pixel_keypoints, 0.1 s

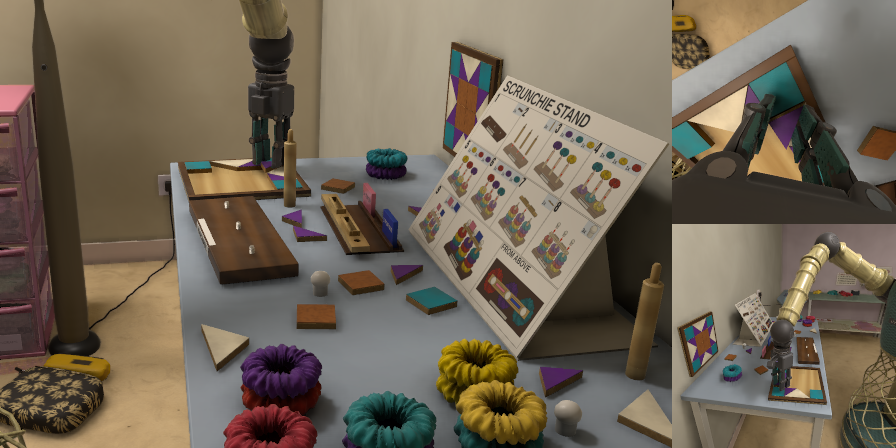R -134 -141 1569, -4 93 35, 87 20 -44, 34. Base. Camera 474, 3 -93 -36

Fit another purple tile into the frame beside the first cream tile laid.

R436312501426396500445402502 B500500500
